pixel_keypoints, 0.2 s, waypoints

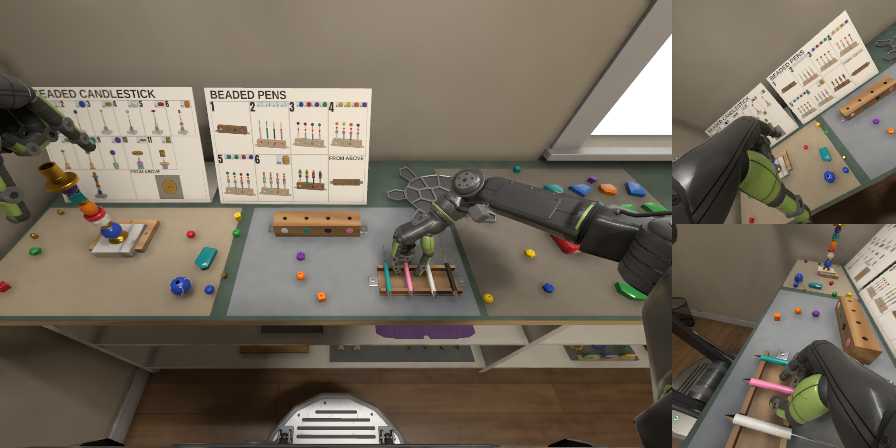R 163 105 614, -5 94 34, -100 -7 6, 13, tips 15 27 124, 15 67 125, 6 44 75, -10 40 66, -22 39 60. L -318 -58 306, 0 64 77, 0 77 -64, 72, tips 15 12 123, 16 -105 124, 6 -44 75, -10 -40 67, -21 -39 60. Base. Head 0 50. Camera 565, 0 -64 -77

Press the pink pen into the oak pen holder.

R577496508579571507561569508t500500500i499500500m500500500r500500500l500500500 L119244501188467495246384505t500500500i500500500m500500500r500500500l501500501 B500500500
